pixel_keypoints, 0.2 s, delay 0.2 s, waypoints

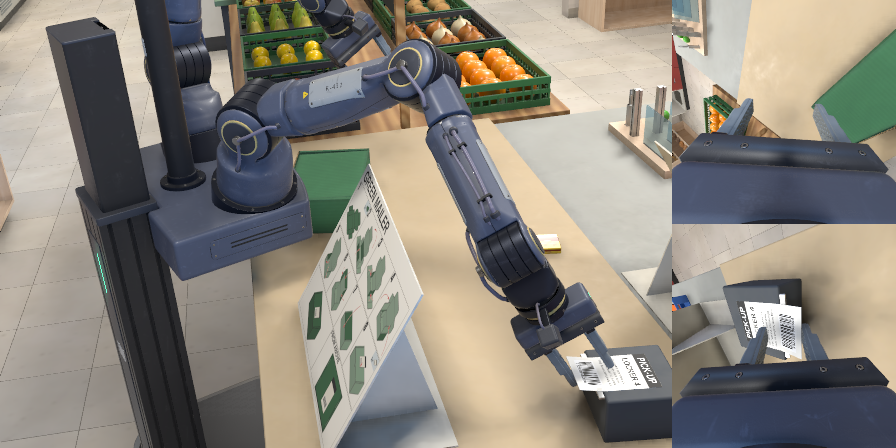R 355 202 1195, 57 72 39, -82 51 26, 45. L 80 -322 1801, 53 62 58, -73 68 -6, 82. Base. Camera 859, -9 -88 -47

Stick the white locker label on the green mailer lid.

R712612494760694499744707490 L507209500519296500554249500 B500500500
